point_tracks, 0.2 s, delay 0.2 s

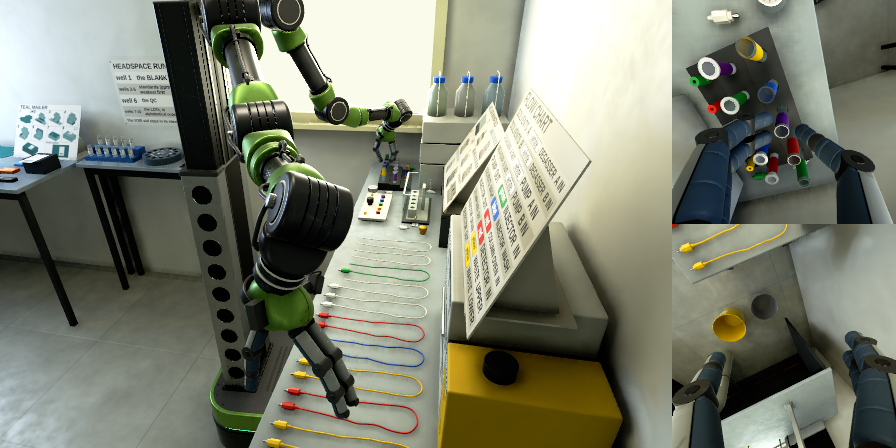R -52 207 541, 16 97 19, 85 -4 -53, 126, tips 0 -75 146, 12 74 147, -12 74 147. L 218 -285 1922, 3 88 47, -81 -25 53, 24, tips 0 21 145, 12 -20 147, -12 -20 146. Base. Camera 757, -3 -88 -47
0: (275.5, 298.3, 0.519)
1: (250.2, 379.4, 0.580)
2: (343.8, 398.4, 0.503)
3: (0.000, -0.075, 0.146)
4: (0.012, 0.074, 0.147)
5: (-0.012, 0.074, 0.147)
10: (384.8, 132.2, 1.865)
11: (379.9, 157.9, 1.933)
12: (388.6, 159.6, 1.910)
13: (0.000, 0.021, 0.145)
14: (0.012, -0.020, 0.147)
15: (-0.012, -0.020, 0.146)
base: (0.000, 0.000, 0.000)

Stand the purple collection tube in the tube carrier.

0: (275.5, 298.2, 0.519)
1: (250.2, 379.4, 0.580)
2: (343.8, 398.3, 0.503)
10: (384.8, 132.6, 1.866)
11: (380.6, 158.3, 1.933)
12: (387.9, 159.8, 1.913)
13: (0.000, 0.018, 0.145)
14: (0.012, -0.015, 0.147)
15: (-0.012, -0.016, 0.146)
